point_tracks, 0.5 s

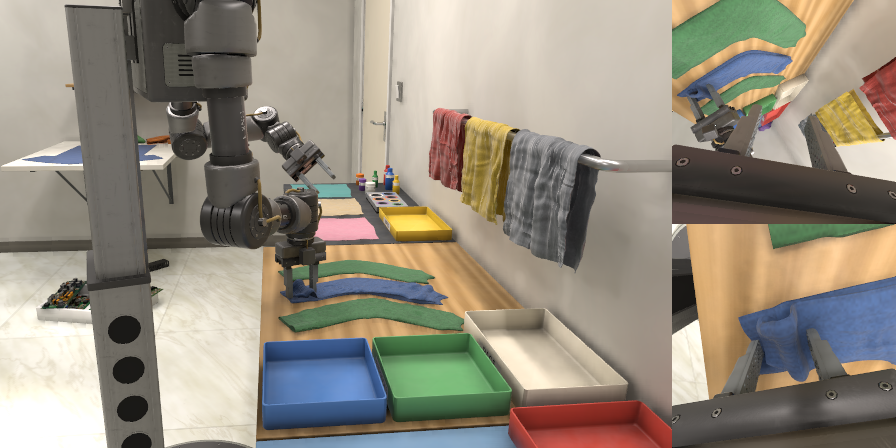R -82 157 1335, 0 96 27, 88 -12 46, 51. L -35 -114 1534, 59 66 -47, 73 -68 -3, 50. Base. Camera 537, 1 -96 -28
0: (299.6, 240.8, 1.303)
1: (286.5, 291.9, 1.318)
2: (313.6, 286.5, 1.351)
10: (297.4, 154.7, 1.590)
11: (331.5, 172.5, 1.533)
12: (312.6, 190.0, 1.535)
base: (0.000, 0.000, 0.000)

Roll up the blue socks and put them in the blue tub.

0: (303.2, 241.7, 1.307)
1: (292.6, 292.0, 1.326)
2: (313.9, 287.8, 1.352)
10: (297.5, 154.7, 1.590)
11: (331.6, 172.5, 1.533)
12: (312.7, 190.0, 1.535)
